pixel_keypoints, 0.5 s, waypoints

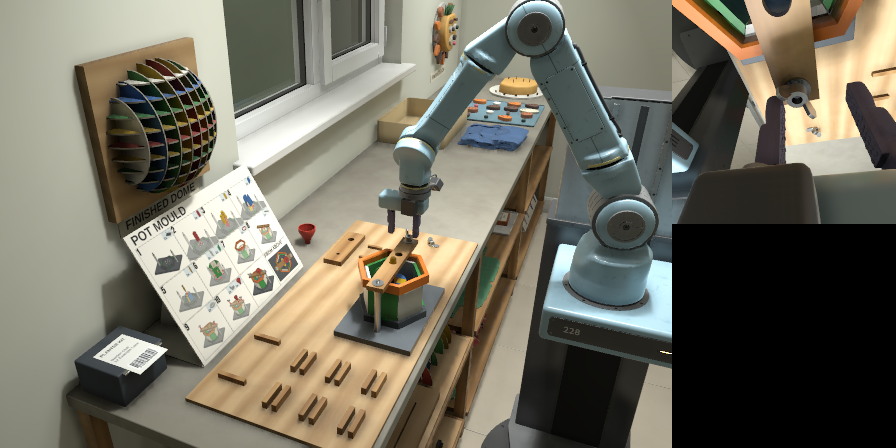R 173 17 1309, 2 89 46, -90 -18 41, 46. Base. Camera 784, -2 -89 -45

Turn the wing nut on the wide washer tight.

R563433511575511508549501514 B500500500
